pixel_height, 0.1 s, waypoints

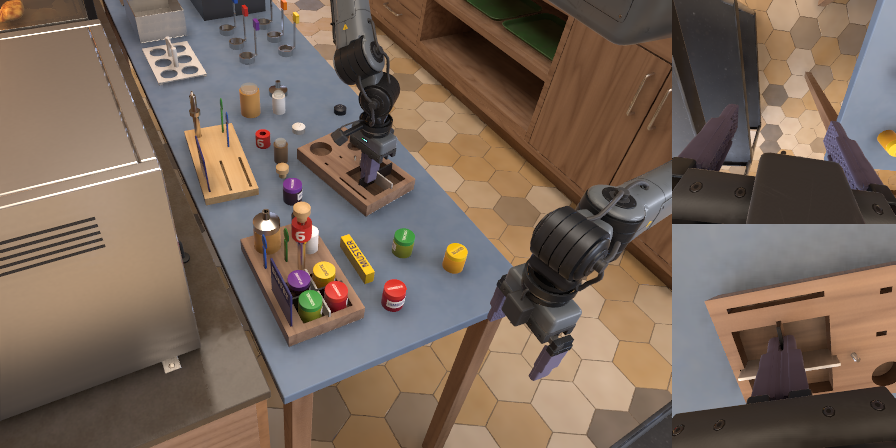R 115 801 950, -1 100 0, -65 -1 76, 3. L 299 672 440, 0 100 0, -38 0 92, 94. Base. Camera 851, 4 71 70, 100 -5 0

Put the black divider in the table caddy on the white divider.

R368174049499501499519 L518339179 B500500500
